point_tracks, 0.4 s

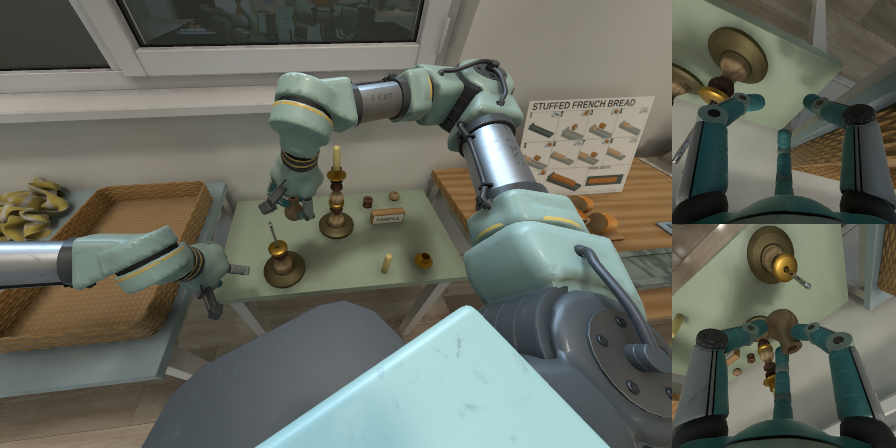R -93 -46 501, -22 41 89, -51 -82 26, 31, tips 0 -30 147, 16 9 146, -21 9 148. L -256 110 527, -3 27 96, -54 81 -24, 50, tips 0 33 147, 29 -17 147, -29 -16 147. Base. Head -29 48. Camera 1317, 0 -67 -74
0: (297.3, 168.6, 0.394)
1: (298.9, 211.5, 0.494)
2: (288.4, 193.3, 0.507)
3: (0.000, -0.030, 0.147)
4: (0.016, 0.009, 0.146)
5: (-0.021, 0.009, 0.148)
10: (197.0, 264.9, 0.411)
11: (215.9, 282.7, 0.518)
12: (235.5, 257.0, 0.535)
13: (0.000, 0.033, 0.147)
14: (0.029, -0.017, 0.147)
15: (-0.029, -0.016, 0.147)
base: (0.000, 0.000, 0.000)
head: (-0.501, 0.835)

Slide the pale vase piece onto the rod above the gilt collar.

0: (269.4, 171.8, 0.379)
1: (271.7, 211.0, 0.481)
2: (261.3, 198.7, 0.484)
4: (0.007, 0.008, 0.143)
5: (-0.013, 0.008, 0.146)
10: (196.8, 265.0, 0.411)
11: (215.8, 282.8, 0.518)
12: (235.4, 257.0, 0.535)
13: (0.000, 0.034, 0.147)
14: (0.029, -0.018, 0.147)
15: (-0.029, -0.017, 0.147)
head: (-0.499, 0.835)
